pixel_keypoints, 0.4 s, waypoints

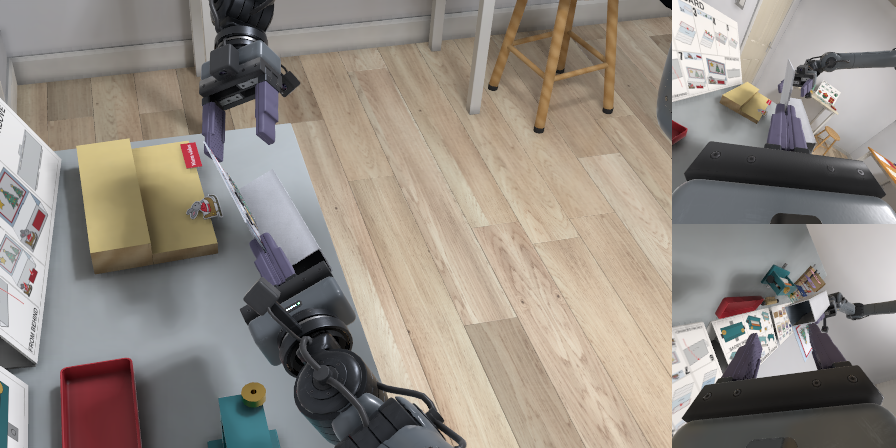R -119 -103 1186, 3 88 -47, 86 -26 -43, 67. L -72 29 1007, -37 -61 70, 87 -50 3, 2. Camera 911, 2 -76 -65

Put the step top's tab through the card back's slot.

R404241512360364516427372545 L479657524436538517424554520
